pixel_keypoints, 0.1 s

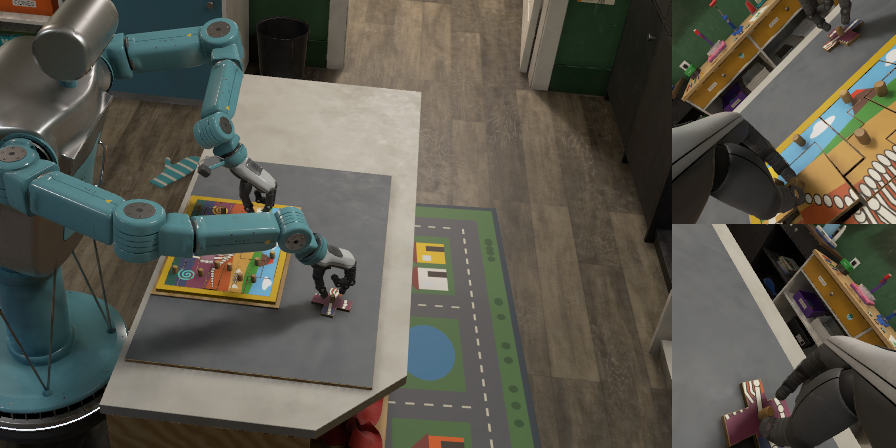R -5 138 1828, -6 79 61, 93 -18 33, 13, tips 15 27 124, 15 67 126, 6 44 74. L -179 -24 2015, -8 79 60, -99 -14 6, 1, tips 15 -35 125, 16 -57 126, 7 -44 68. Base. Camera 1271, 6 -79 -61

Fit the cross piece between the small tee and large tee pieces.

R501535503491604504503600502t500505500i500493500m500500500 L424418502418483501424484501t501495499i501506498m500500500
